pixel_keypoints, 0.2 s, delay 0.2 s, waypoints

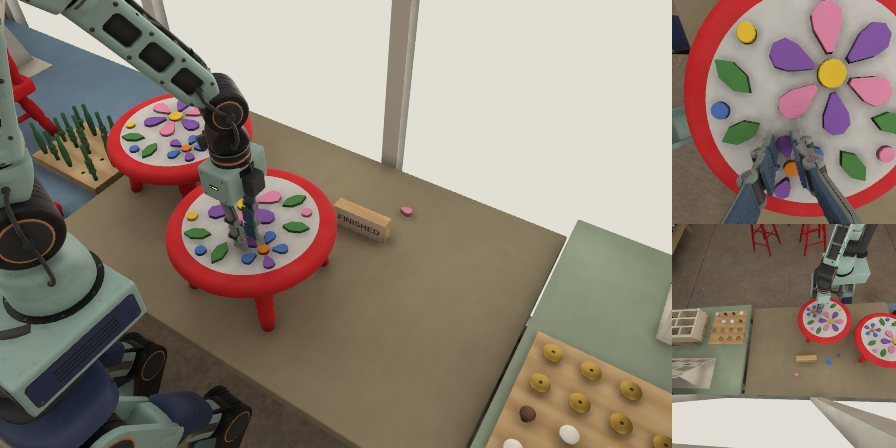R -163 18 995, 1 69 73, 54 -62 57, 19. Base. Camera 917, -1 -69 -73

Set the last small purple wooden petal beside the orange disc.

R400442501402526499417503503 B500500500
